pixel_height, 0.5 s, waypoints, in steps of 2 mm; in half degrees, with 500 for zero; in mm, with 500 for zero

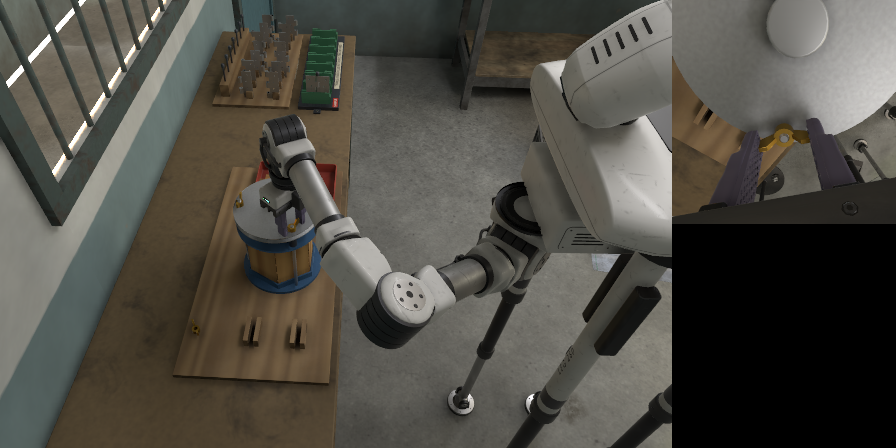R -85 780 730, 0 100 -1, 69 0 72, 39. Camera 1829, 1 73 68, 100 -1 0

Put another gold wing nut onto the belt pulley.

R290224524500514500511
